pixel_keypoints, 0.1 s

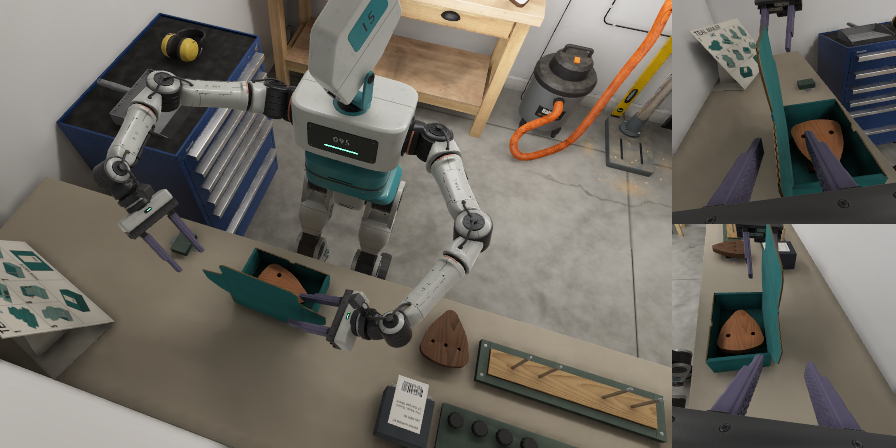R -367 83 1036, 51 76 40, -61 65 -45, 60. L -90 213 1031, -84 -4 55, 36 -79 49, 60. Base. Camera 1151, 3 -52 -85

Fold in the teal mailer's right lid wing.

R306518528353553511330587512 L504639500469606500456648500 B500500500
